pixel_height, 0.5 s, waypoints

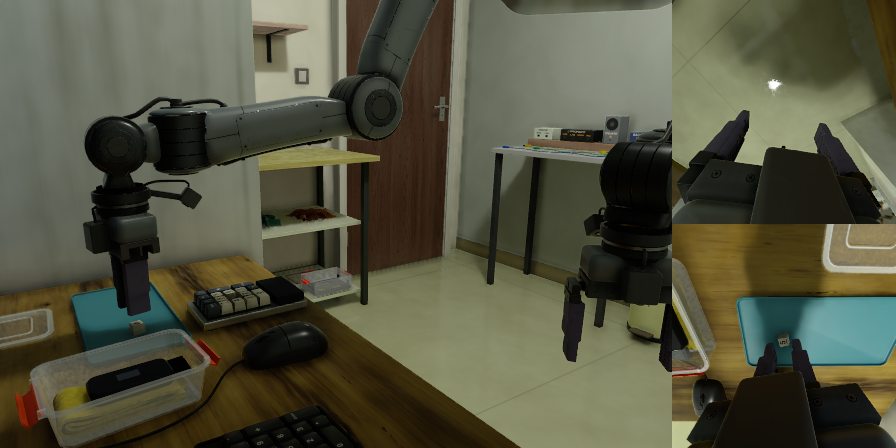R -274 258 621, 0 100 0, -68 0 74, 24. L 329 288 527, 0 100 0, -97 0 23, 94. Base. Camera 308, 0 24 97, 100 1 0

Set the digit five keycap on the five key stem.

R134319022500498501489 L618351019 B500500500
